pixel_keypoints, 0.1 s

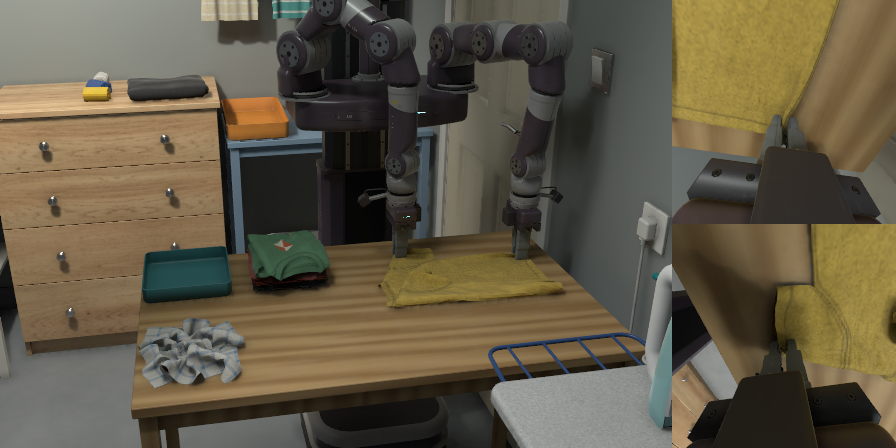R 153 64 1877, 0 92 39, 19 38 -91, 11. L 437 69 1861, 0 92 38, -19 -38 91, 10. Base. Camera 792, -1 -92 -38

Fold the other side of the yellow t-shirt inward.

R564471499561537498564543501 L687474499680541498684546501 B500500500
